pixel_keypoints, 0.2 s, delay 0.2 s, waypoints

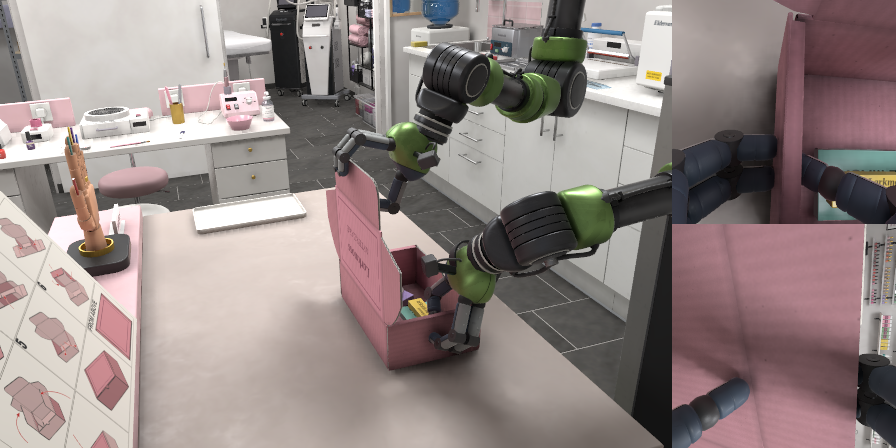R 13 -52 868, -86 51 -7, -43 -78 -45, 45, tips 0 -31 130, 12 31 131, -12 30 131. L 144 168 849, -38 86 32, -25 -44 86, 5, tips 0 10 128, 12 -12 130, -12 -11 129. Base. Camera 527, -5 -92 -39

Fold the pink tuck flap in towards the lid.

R584417526513470504508414509t500500500i500500500m500500500 L635569503595666499601678504t500489493i500509496m500509496 B500499500
